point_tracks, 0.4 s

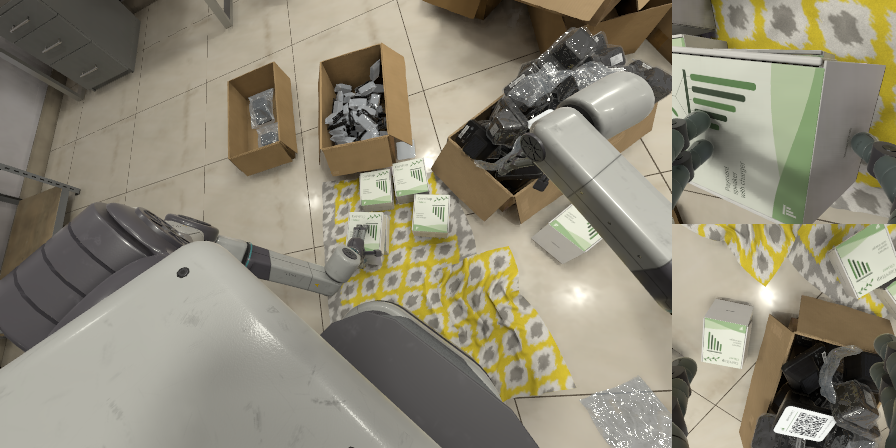R 441 -93 593, 32 27 91, -76 -51 41, 126, tips 0 -75 146, 12 74 147, -12 74 147. L 97 74 960, 34 -14 93, 3 99 13, 103, tips 0 59 145, 12 -61 146, -12 -61 146. Camera 1087, -32 -26 -91
0: (564.4, 151.4, 0.484)
1: (578.1, 195.4, 0.563)
2: (505.7, 165.2, 0.624)
3: (0.000, -0.075, 0.146)
4: (0.012, 0.074, 0.147)
5: (-0.012, 0.074, 0.147)
10: (353.5, 252.4, 0.848)
11: (363.4, 261.4, 0.968)
12: (362.6, 226.6, 0.951)
13: (0.000, 0.059, 0.145)
14: (0.012, -0.061, 0.146)
15: (-0.012, -0.061, 0.146)

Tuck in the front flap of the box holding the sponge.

0: (564.4, 151.3, 0.484)
1: (578.1, 195.4, 0.563)
2: (505.6, 165.2, 0.624)
10: (353.7, 251.1, 0.850)
11: (363.5, 256.3, 0.969)
12: (362.7, 227.7, 0.953)
13: (0.000, 0.056, 0.146)
14: (0.012, -0.047, 0.147)
15: (-0.012, -0.047, 0.147)
